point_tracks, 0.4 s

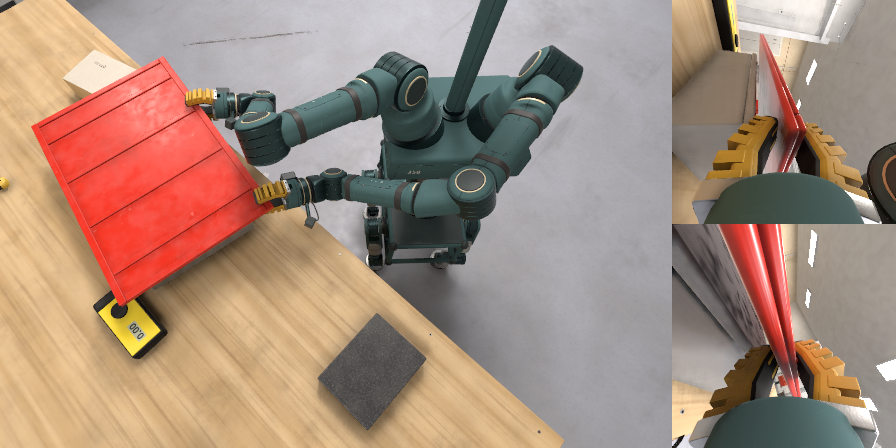R -395 -322 1072, -97 7 -24, 17 -52 -84, 16. L -184 -54 949, -92 24 -32, 16 -50 -85, 14. Camera 982, -2 -41 -91
0: (235.0, 104.6, 1.101)
1: (190.4, 109.5, 1.087)
2: (188.6, 99.4, 1.057)
10: (305.3, 189.8, 0.987)
11: (258.2, 196.3, 0.934)
12: (258.3, 204.3, 0.964)

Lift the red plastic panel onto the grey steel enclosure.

0: (234.9, 104.3, 1.103)
1: (189.8, 106.6, 1.081)
2: (188.9, 100.5, 1.063)
10: (306.0, 189.8, 0.991)
11: (259.1, 196.6, 0.943)
12: (258.9, 201.6, 0.960)
